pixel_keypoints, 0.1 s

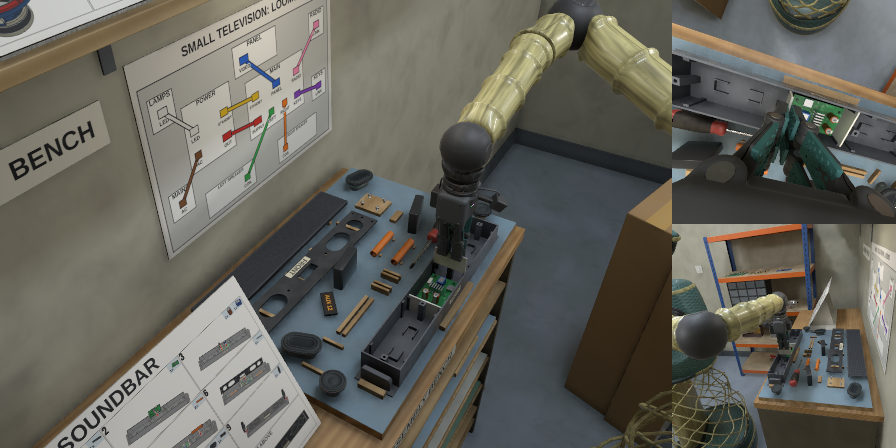R 225 48 1196, 1 78 63, -53 54 -66, 2. Base. Camera 897, -1 -78 -62

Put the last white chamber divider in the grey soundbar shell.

R620461503615532501611539504 B500500500
